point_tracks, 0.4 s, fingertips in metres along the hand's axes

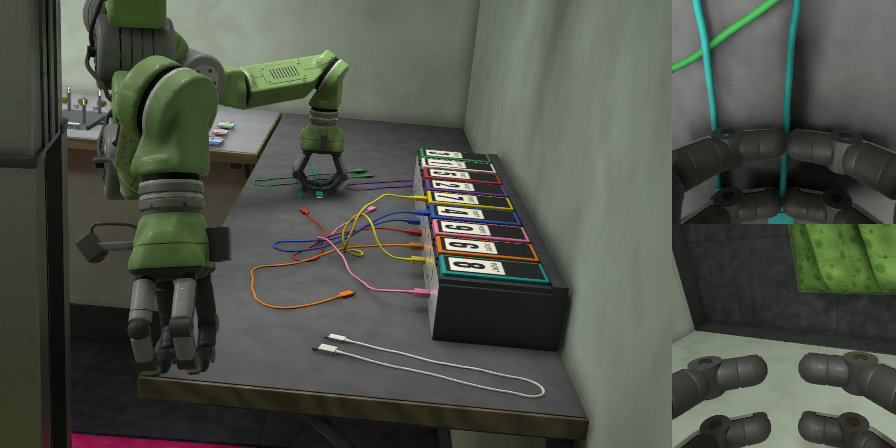R -145 139 800, 5 100 -8, 7 8 99, 15, tips 18 -16 130, 18 16 130, -18 15 130, -18 -16 130. L -38 -68 1858, -8 95 32, 99 5 9, 0, tips 18 8 131, 18 -6 131, -18 -8 131, -18 7 131. Base. Camera 523, 8 -95 -31
0: (172.3, 244.3, 0.810)
1: (171.9, 377.1, 0.782)
2: (181.5, 373.5, 0.818)
3 thumb: (0.018, -0.016, 0.130)
4 index: (0.018, 0.016, 0.130)
5 middle: (-0.018, 0.015, 0.130)
6 ring: (-0.018, -0.016, 0.130)
10: (321.4, 135.9, 1.819)
11: (322.0, 191.4, 1.858)
12: (312.6, 190.9, 1.857)
13 thumb: (0.018, 0.008, 0.131)
14 index: (0.018, -0.006, 0.131)
15 middle: (-0.018, -0.008, 0.131)
16 ring: (-0.018, 0.007, 0.131)
base: (0.000, 0.000, 0.000)

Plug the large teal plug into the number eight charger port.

0: (171.8, 244.6, 0.809)
1: (171.5, 377.5, 0.782)
2: (181.1, 373.8, 0.817)
3 thumb: (0.018, -0.016, 0.131)
4 index: (0.018, 0.015, 0.131)
5 middle: (-0.018, 0.015, 0.131)
6 ring: (-0.018, -0.016, 0.131)
10: (321.9, 126.3, 1.813)
11: (322.5, 182.2, 1.852)
12: (313.1, 181.7, 1.850)
13 thumb: (0.018, 0.003, 0.128)
14 index: (0.018, 0.000, 0.127)
15 middle: (-0.018, -0.002, 0.128)
16 ring: (-0.018, 0.001, 0.128)
